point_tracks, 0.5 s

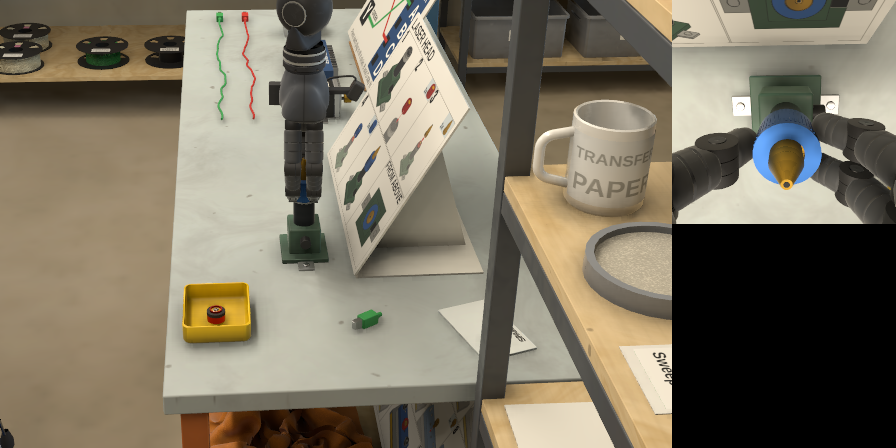R -48 -64 1651, -2 88 48, 2 48 -88, 34, tips 0 -29 176, 15 28 178, -15 27 178. Camera 849, 2 -88 -48
0: (303.0, 103.8, 1.594)
1: (302.6, 171.6, 1.675)
2: (302.4, 187.6, 1.628)
3: (0.000, -0.029, 0.176)
4: (0.015, 0.028, 0.178)
5: (-0.015, 0.027, 0.178)

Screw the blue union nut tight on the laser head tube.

0: (304.5, 104.3, 1.594)
1: (314.4, 176.8, 1.661)
2: (293.3, 183.3, 1.641)
3: (0.000, -0.013, 0.171)
4: (0.015, 0.016, 0.175)
5: (-0.015, 0.016, 0.175)
